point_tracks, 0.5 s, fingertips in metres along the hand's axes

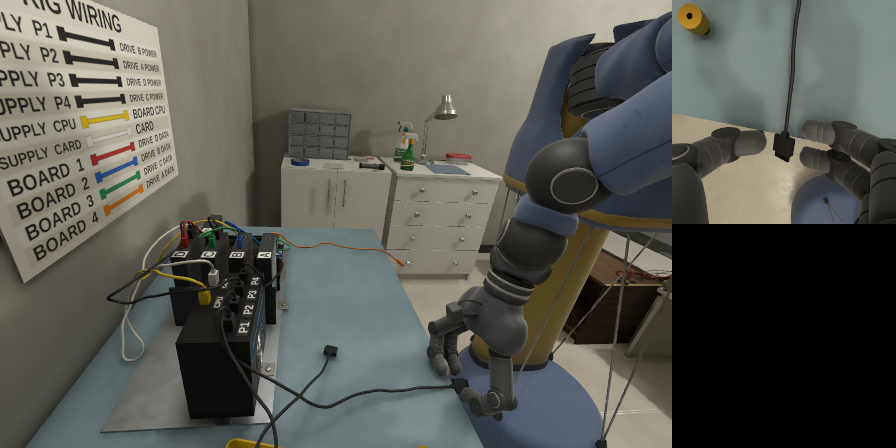R 196 263 490, -26 91 31, -23 -37 90, 33, tips 0 -29 158, 15 27 160, -15 27 160. Base. Camera 1231, 7 -91 -41
0: (485.8, 324.6, 0.453)
1: (465.1, 398.6, 0.466)
2: (445.8, 370.7, 0.514)
3 thumb: (0.000, -0.029, 0.158)
4 index: (0.015, 0.027, 0.160)
5 middle: (-0.015, 0.027, 0.160)
base: (0.000, 0.000, 0.000)

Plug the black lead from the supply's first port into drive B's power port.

0: (484.6, 326.4, 0.455)
1: (464.0, 400.2, 0.468)
2: (444.8, 372.1, 0.516)
